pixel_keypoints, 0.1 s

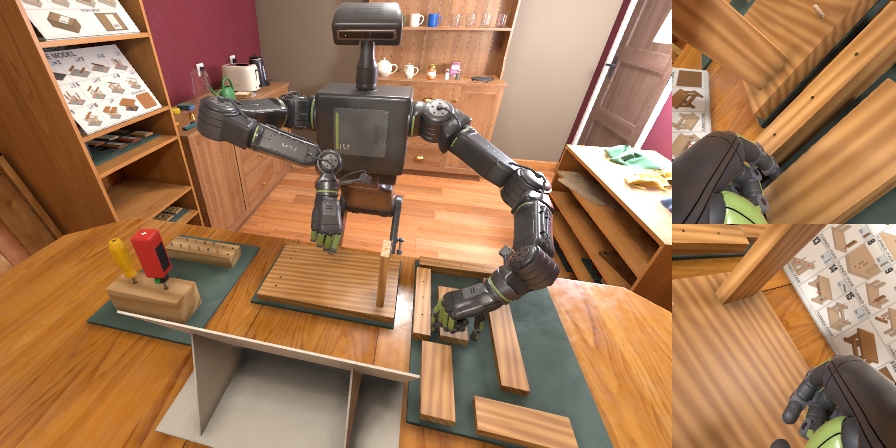R -20 65 869, -15 80 59, 13 60 -79, 5, tips 18 32 107, 18 62 108, 7 43 74, -10 40 66, -21 39 59. L 263 238 719, -3 91 42, 97 13 -20, 46, tips 15 -5 125, 15 -88 125, 6 -44 74, -10 -40 66, -22 -40 59. Base. Camera 1397, 0 -83 -56

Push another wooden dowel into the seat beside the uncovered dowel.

R478478507473527510472538502t500500500i500500501m500500500r500500499l501499499 L627591500630662501603655499t500499499i500501500m500500499r500500500l501500500 B500500500
